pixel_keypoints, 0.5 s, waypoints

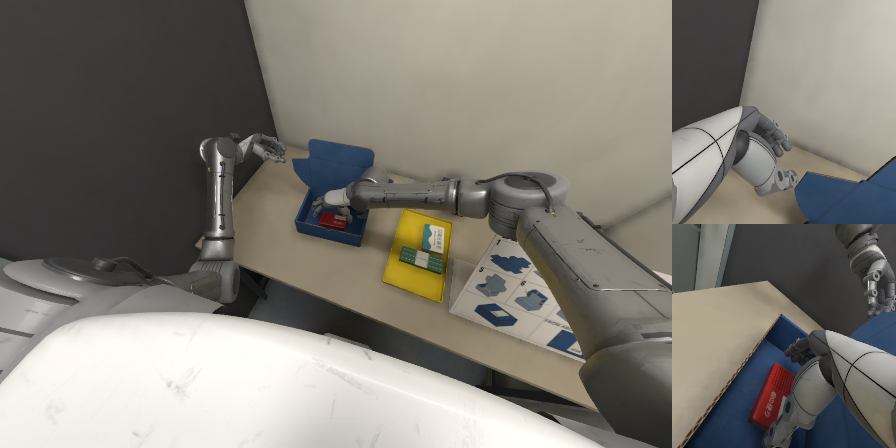R -12 -21 816, -4 54 84, -96 -25 11, 104, tips 8 -13 132, 25 117 132, 7 116 134, -11 116 130. L -188 -240 774, 81 23 53, 12 83 -54, 30, tips 15 -28 134, 25 -74 135, 6 -74 135, -11 -74 131. Base. Head 16 57. Camera 1498, 0 -55 -84

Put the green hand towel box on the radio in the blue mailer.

R501438412516480423484469423t500516502i500492502m500496500r500500500 L410373500445405496445387503t500500500i500500500m500500500r500500500 B500500500
